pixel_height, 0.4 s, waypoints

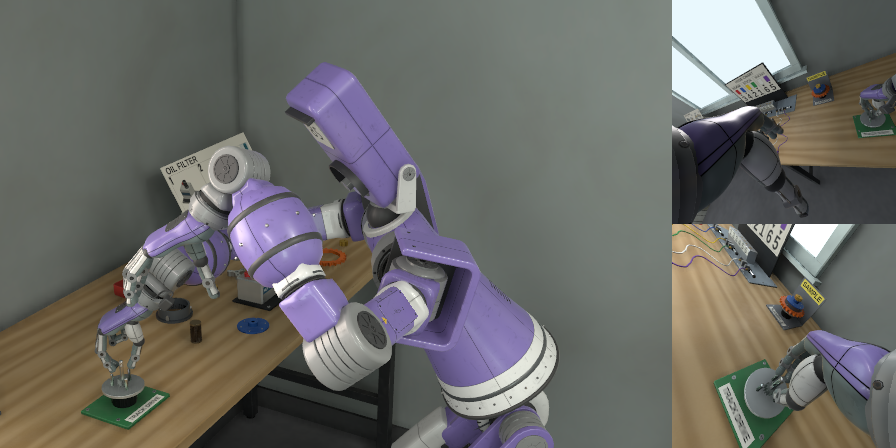R -406 841 1413, 0 100 -1, -100 0 -9, 18, tips 14 30 124, 24 64 125, 6 61 126, -10 43 56. L -238 553 1138, 0 100 0, 100 0 6, 96, tips 15 12 123, 21 -106 124, 4 -106 125, -13 -107 122. Base. Camera 933, 0 36 93, 100 -1 0

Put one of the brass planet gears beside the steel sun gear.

R132325149500507500502t501500500i499500500m500503500r500498508 L173291380 B500500500
